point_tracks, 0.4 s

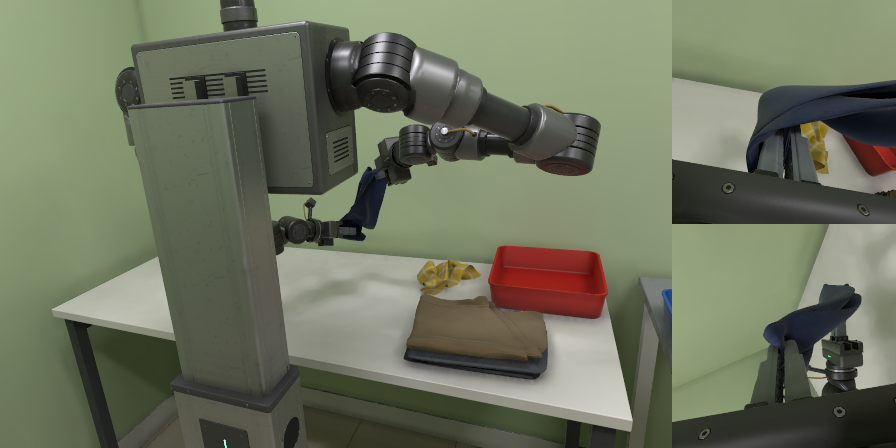R 116 -136 1239, -29 20 93, 23 96 -13, 4. L 45 22 1418, 80 3 60, 60 -9 -79, 4. Base. Camera 636, -8 -95 -30
0: (397.5, 157.1, 1.127)
1: (377.5, 167.7, 1.240)
2: (379.7, 176.3, 1.237)
10: (317.4, 229.6, 1.345)
11: (352.2, 230.1, 1.408)
12: (347.3, 230.7, 1.427)
base: (0.000, 0.000, 0.000)

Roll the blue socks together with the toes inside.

0: (399.3, 165.1, 1.117)
1: (378.2, 175.0, 1.230)
2: (380.2, 182.9, 1.227)
10: (316.3, 228.5, 1.348)
11: (351.5, 227.8, 1.409)
12: (347.8, 230.2, 1.424)
